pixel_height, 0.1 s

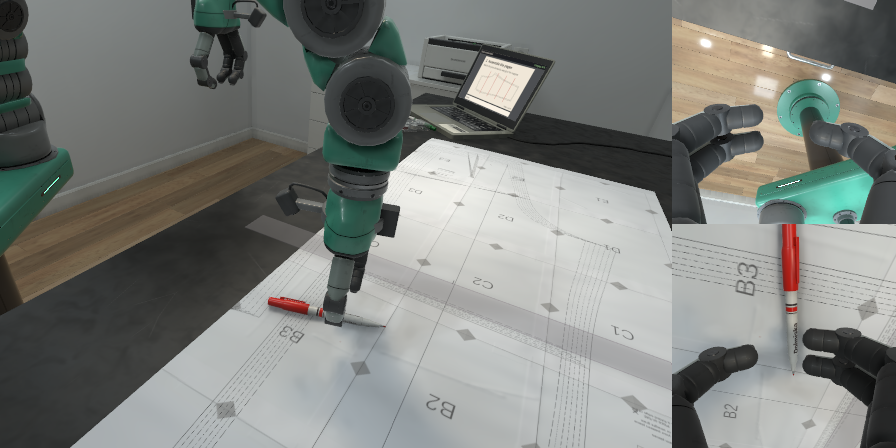R 36 316 363, -1 100 0, 20 0 98, 33, tips 0 -29 129, 12 22 131, -12 22 131. L -190 168 736, 0 100 0, -27 0 -96, 34, tips 0 28 129, 12 -23 131, -12 -23 131. Camera 356, 5 50 86, 100 -9 0

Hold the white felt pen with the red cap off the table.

R343304026500500500495t500504500i500500500m500500500 L219085189500500500495t500496500i500500500m500500500
